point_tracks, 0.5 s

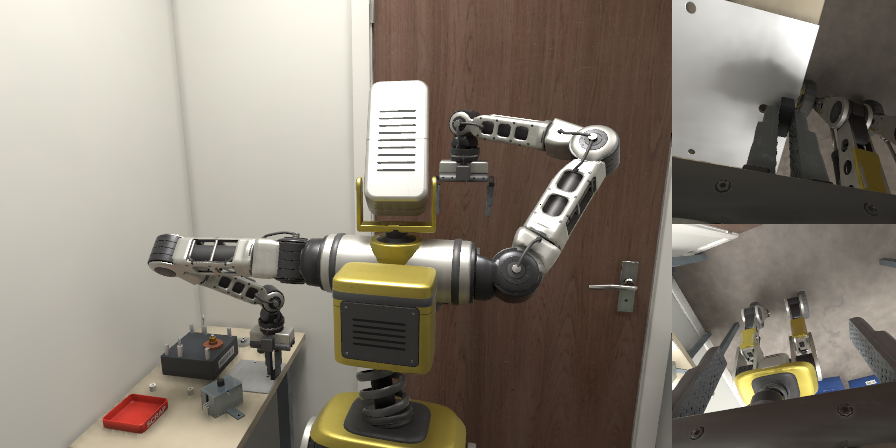R 309 -33 1174, 2 97 23, 96 5 -29, 110. L -169 399 1312, 2 97 23, 98 3 -21, 12. Base. Camera 707, -2 -97 -23
0: (463.2, 160.0, 1.147)
1: (434.3, 208.4, 1.193)
2: (489.2, 210.3, 1.155)
10: (270.9, 328.4, 1.285)
11: (278.6, 369.6, 1.309)
12: (267.6, 368.5, 1.315)
base: (0.000, 0.000, 0.000)

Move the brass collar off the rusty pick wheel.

0: (462.9, 160.1, 1.148)
1: (434.1, 208.4, 1.194)
2: (489.0, 210.4, 1.156)
10: (270.9, 330.5, 1.286)
11: (280.6, 371.7, 1.309)
12: (265.8, 370.3, 1.318)
